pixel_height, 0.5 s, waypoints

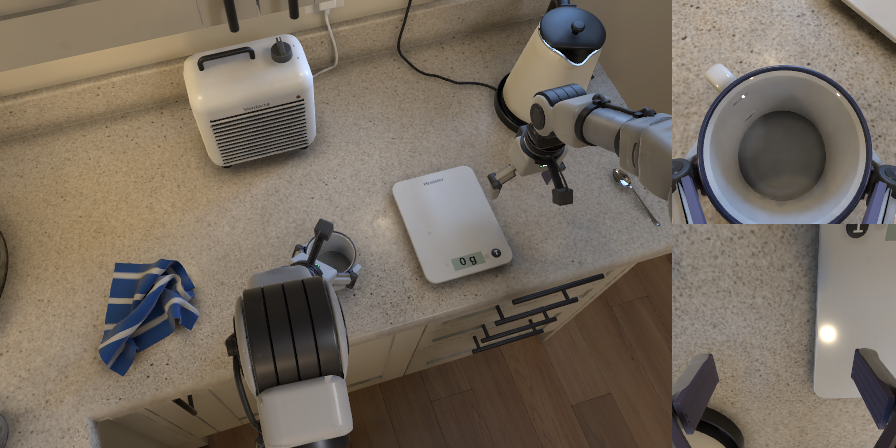R 327 903 532, 0 100 0, -96 0 -28, 96. L -10 951 410, 34 72 61, 87 0 -49, 81. Camera 992, 0 89 45, 100 0 0

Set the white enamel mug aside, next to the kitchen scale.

R518186089 L332258046500495500490
